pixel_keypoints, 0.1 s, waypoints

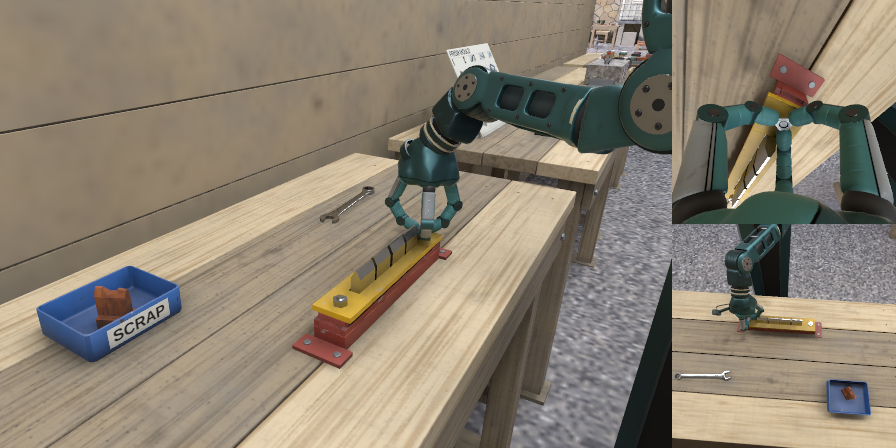R 141 17 822, -1 92 40, 81 24 -53, 15, tips 0 -16 136, 13 8 136, -14 8 136. Base. Camera 389, 1 -92 -40

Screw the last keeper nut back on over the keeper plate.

R590409501572511498596518502t500498500i501501500m498501500 B500500500
